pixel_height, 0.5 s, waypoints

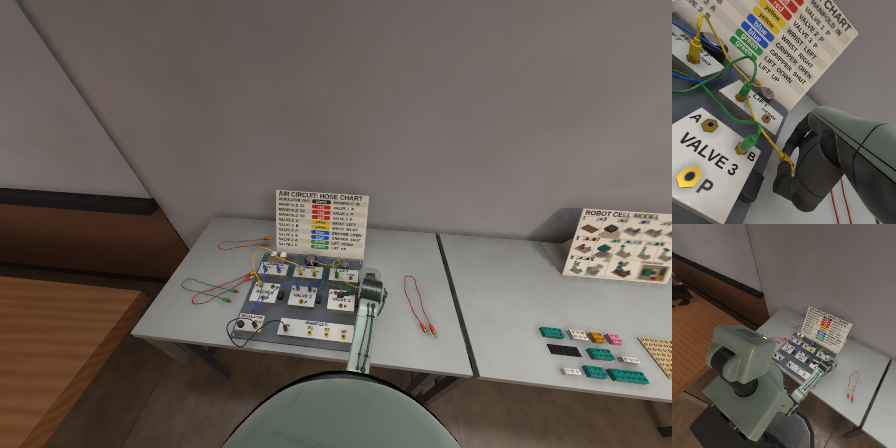R 121 854 491, 9 100 3, 12 -4 99, 0, tips 21 42 128, 25 68 130, 8 54 76, -14 52 67. Base. Head 3 44. Camera 889, 0 70 72, 100 0 0

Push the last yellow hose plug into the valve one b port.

R358248214504505509499t504518491i503484491m500499500r500500500 B500500500
